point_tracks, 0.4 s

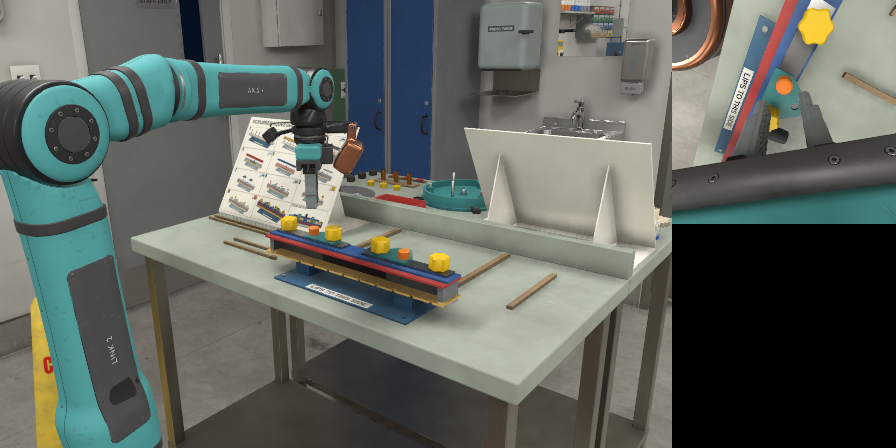R -49 -49 1213, 3 96 29, 5 -29 95, 31. Base. Camera 477, -3 -95 -30
0: (309.0, 140.9, 1.178)
1: (310.2, 202.5, 1.189)
2: (312.4, 196.1, 1.237)
base: (0.000, 0.000, 0.000)

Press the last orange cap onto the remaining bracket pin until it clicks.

0: (308.0, 111.4, 1.161)
1: (309.1, 174.1, 1.172)
2: (311.4, 168.8, 1.221)
